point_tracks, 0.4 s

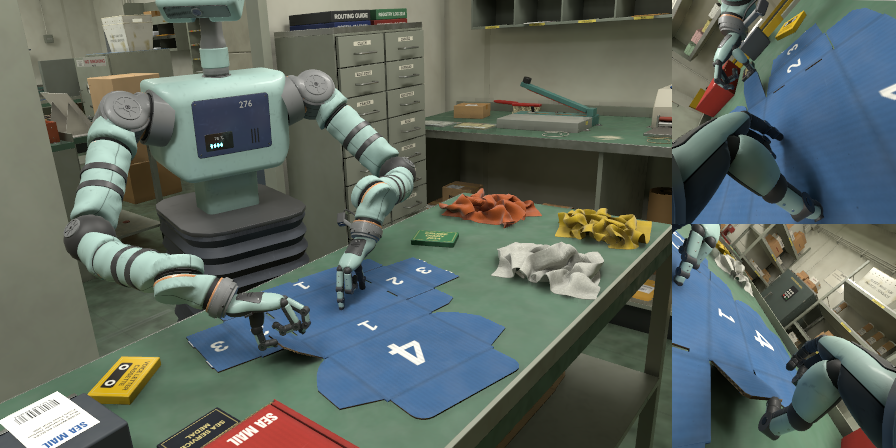R -73 188 917, 49 85 20, 87 -45 -21, 25, tips 13 13 90, 13 65 92, 5 36 62. L 31 142 1134, 6 95 30, 47 -30 83, 58, tips 13 10 103, 13 -84 105, 5 -36 62. Base. Camera 510, -7 -95 -32
0: (250.8, 278.3, 0.893)
1: (278.1, 345.7, 0.922)
2: (301.8, 334.3, 0.912)
3: (0.013, 0.013, 0.090)
4: (0.013, 0.065, 0.092)
5: (0.005, 0.036, 0.062)
10: (347.3, 237.5, 1.097)
11: (359.1, 286.8, 1.166)
12: (341.8, 302.5, 1.101)
13: (0.013, 0.010, 0.103)
14: (0.013, -0.084, 0.105)
15: (0.005, -0.036, 0.062)
base: (0.000, 0.000, 0.000)

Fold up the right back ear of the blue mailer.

0: (276.5, 254.4, 0.910)
1: (301.9, 322.0, 0.937)
2: (325.3, 309.9, 0.932)
3: (0.017, 0.014, 0.091)
10: (347.8, 242.9, 1.100)
11: (358.3, 292.5, 1.164)
12: (344.3, 305.8, 1.112)
13: (0.012, 0.005, 0.103)
14: (0.016, -0.074, 0.107)
